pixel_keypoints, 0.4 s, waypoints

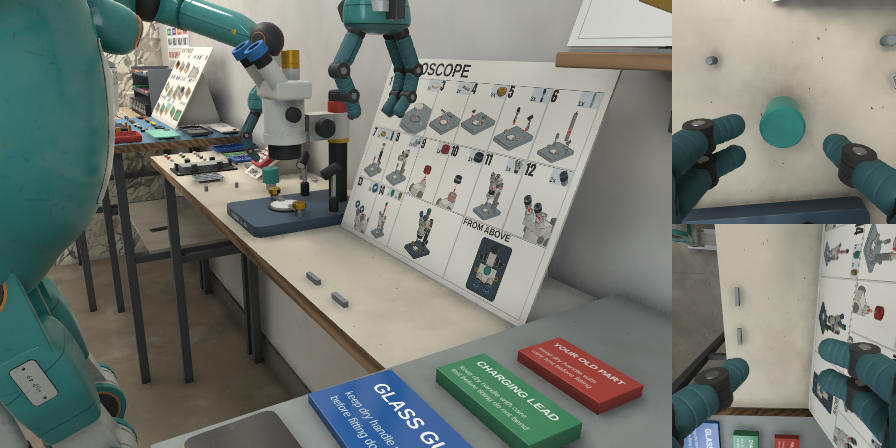R 50 -152 692, 0 95 31, 84 -17 51, 46, tips 0 -32 145, 12 31 146, -12 31 147. L -144 -157 1189, -1 95 31, 94 -10 31, 52, tips 0 35 146, 12 -34 146, -12 -33 146. Base. Camera 305, 0 -95 -31

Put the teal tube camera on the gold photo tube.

R540173501515325499559321502t500500500i500500500m500501500 L433337509452416510418420508t500500500i500500500m500500500
